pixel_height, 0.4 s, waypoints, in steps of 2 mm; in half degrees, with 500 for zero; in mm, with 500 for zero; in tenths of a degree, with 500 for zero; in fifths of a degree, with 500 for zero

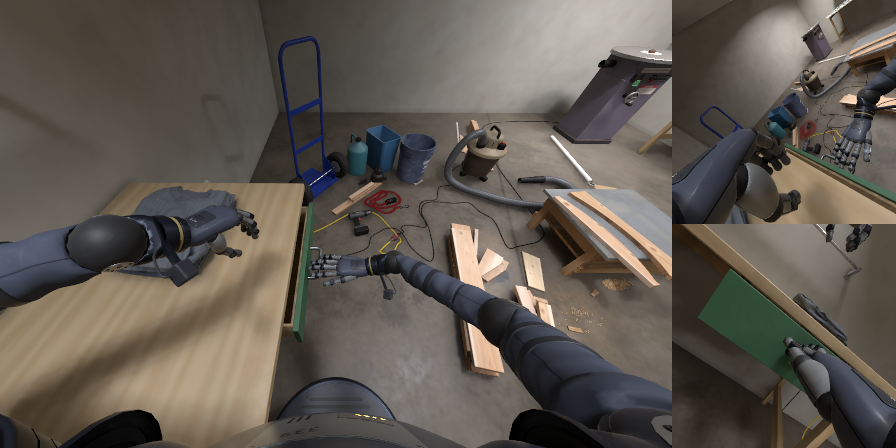R -6 717 361, -50 86 2, -86 -50 3, 29, tips 55 104 75, 27 141 100, 5 154 100, -18 145 98, -40 123 85. L -201 398 293, 14 97 22, -51 25 -82, 34, tips 15 -23 125, 21 -72 125, 4 -72 125, -12 -72 122, -27 -74 109. Base. Head 0 49. Camera 1390, 0 75 66, 100 0 0

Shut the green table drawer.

R328281336500500499501t500500500i500502496m498500502r500501499l500500500 L244242496500500500501t500500500i500500500m500500500r500500500l500500500 B500500500
